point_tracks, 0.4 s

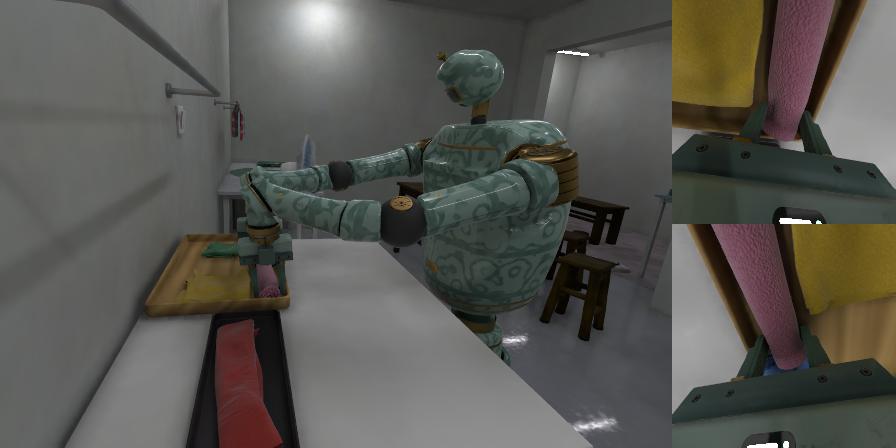R -197 102 943, -1 96 26, -97 5 -22, 45. L -149 146 790, 2 96 29, 97 -9 21, 45. Base. Camera 386, 6 -96 -26
0: (258.6, 217.7, 0.911)
1: (273.1, 260.6, 0.950)
2: (248.0, 262.4, 0.935)
10: (263.8, 237.6, 0.756)
11: (282.9, 286.7, 0.797)
12: (253.2, 290.4, 0.783)
base: (0.000, 0.000, 0.000)

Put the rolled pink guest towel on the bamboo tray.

0: (258.4, 217.6, 0.911)
1: (272.6, 260.6, 0.949)
2: (247.4, 262.3, 0.935)
10: (263.5, 237.4, 0.756)
11: (282.3, 286.7, 0.797)
12: (252.5, 290.3, 0.783)
